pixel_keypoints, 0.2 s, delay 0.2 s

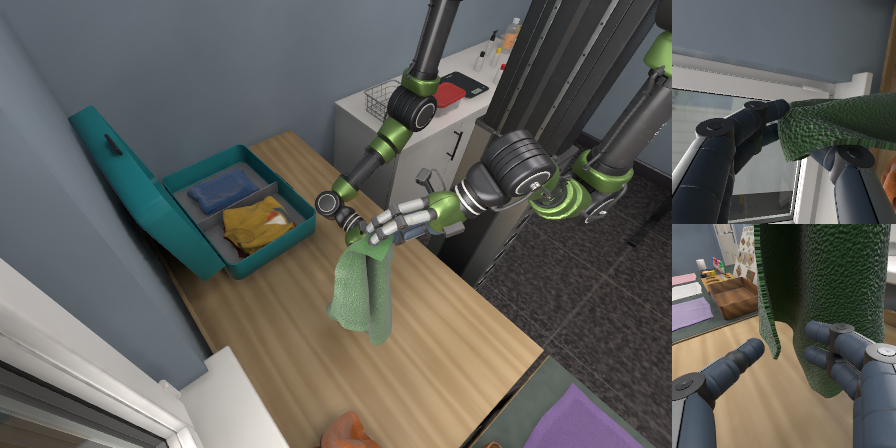R 85 136 881, 14 87 -48, -99 9 -12, 33, tips 0 -25 145, 12 25 146, -12 24 147. L 66 19 568, -94 33 -1, 16 46 87, 0, tips 0 5 145, 12 -4 146, -12 -8 147. Base. Camera 942, 3 -64 -77

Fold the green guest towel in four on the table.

R534532477555595477532599475t500499500i500499500m500500500 L608480500t500467476i500525485m500528484 B500500500
